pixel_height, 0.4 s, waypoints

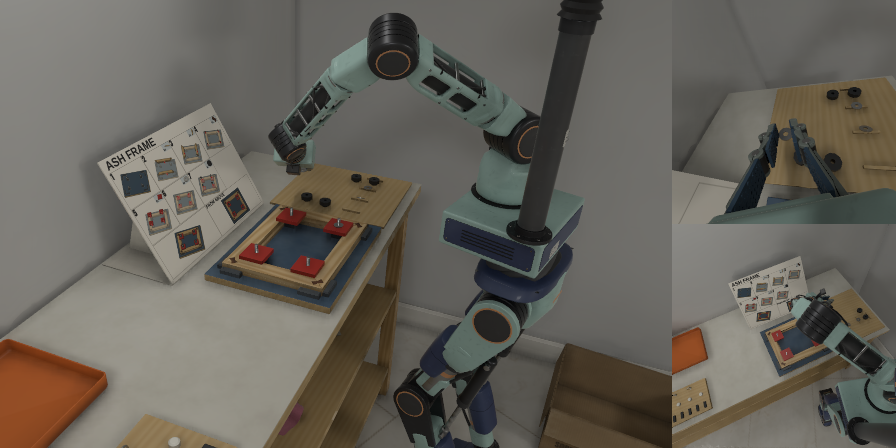R -68 670 1466, 8 57 82, 99 0 -11, 22. Base. Camera 772, 2 50 86, 100 -4 0

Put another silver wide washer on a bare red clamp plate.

R293186100500500500496 B500500500
